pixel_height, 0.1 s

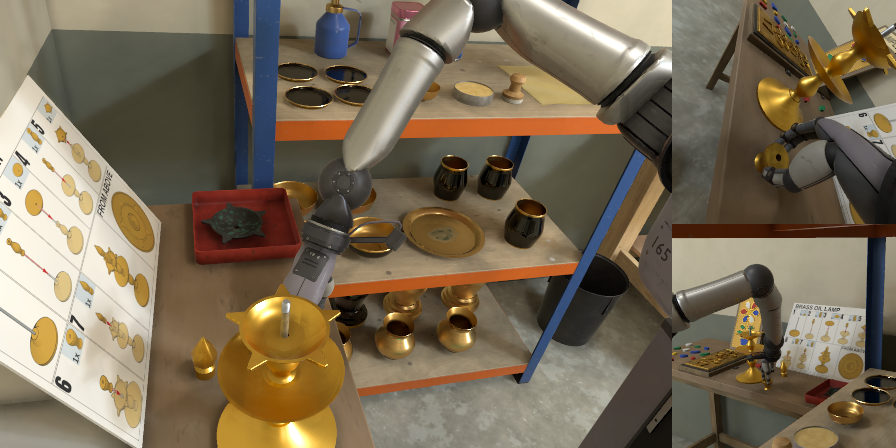R 18 543 488, 0 100 0, -45 0 -89, 29, tips 13 19 104, 21 61 105, 5 61 105, -8 34 49. Base. Camera 578, 6 60 80, 99 -10 0

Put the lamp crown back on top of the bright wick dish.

R307317055500500500485t502520494i498488497m500490497r500501499 B500500500
